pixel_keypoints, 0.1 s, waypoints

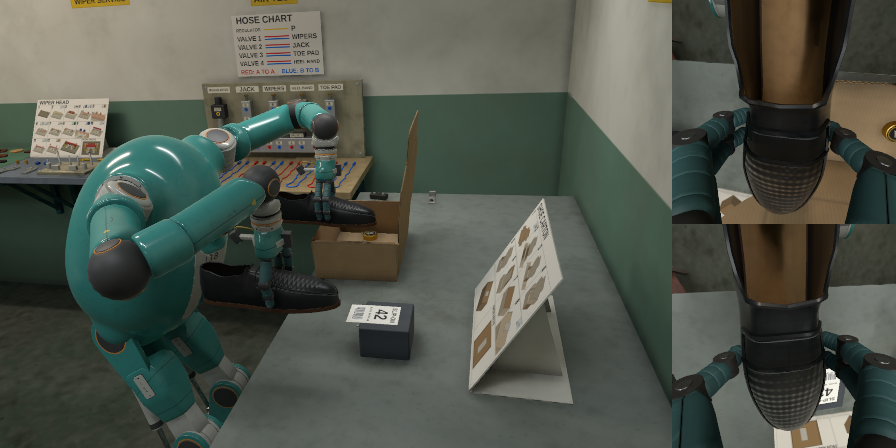R -122 130 1155, 8 87 48, 21 -49 85, 76, tips 0 -49 145, 12 43 147, -12 46 146. L -25 -35 1564, 2 97 25, 22 -25 94, 75, tips 0 50 146, 12 -40 147, -12 -43 147. Base. Camera 735, -6 -93 -37

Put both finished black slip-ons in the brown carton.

R433517500434609505446575495t500525496i500479497m500478497 L489415500493474496486484504t500472497i500522497m500522497 B491536500
